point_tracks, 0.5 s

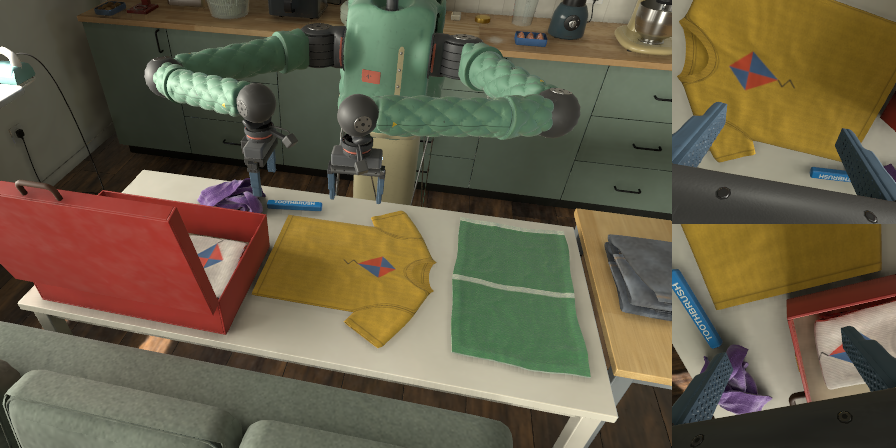R -181 -114 1257, 0 77 64, -22 62 -75, 100. L 47 -68 1177, 0 77 63, -99 -10 12, 100. Base. Camera 1739, 1 -77 -64
0: (259.2, 136.3, 1.181)
1: (271.3, 165.2, 1.302)
2: (255.7, 191.6, 1.212)
10: (356.1, 150.7, 1.101)
11: (329.8, 192.1, 1.185)
12: (379.9, 196.9, 1.170)
base: (0.000, 0.000, 0.000)

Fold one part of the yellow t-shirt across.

0: (294.9, 156.9, 1.138)
1: (296.5, 186.1, 1.256)
2: (297.7, 212.4, 1.173)
10: (384.5, 150.7, 1.164)
11: (359.7, 191.4, 1.242)
12: (402.8, 193.1, 1.237)
base: (0.000, 0.000, -0.001)
